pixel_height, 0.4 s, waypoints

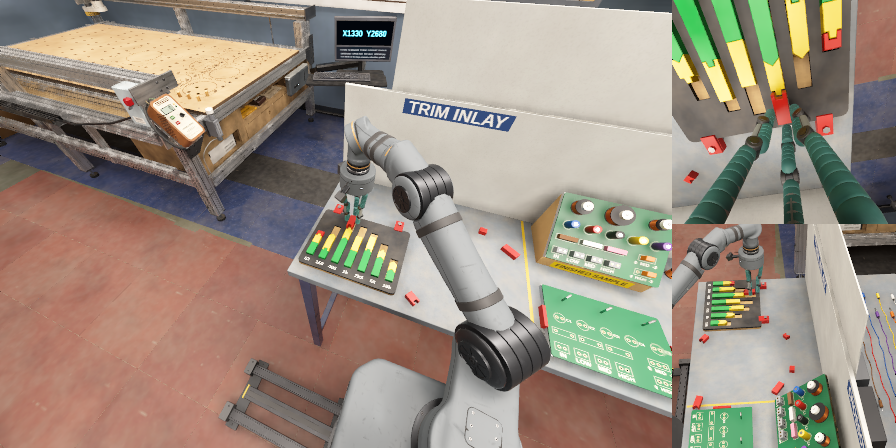R 59 632 564, -1 100 -1, -99 -1 -16, 27. Base. Camera 674, 0 77 64, 100 0 0

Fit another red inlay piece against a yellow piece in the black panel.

R352218027500500500497 B500500500
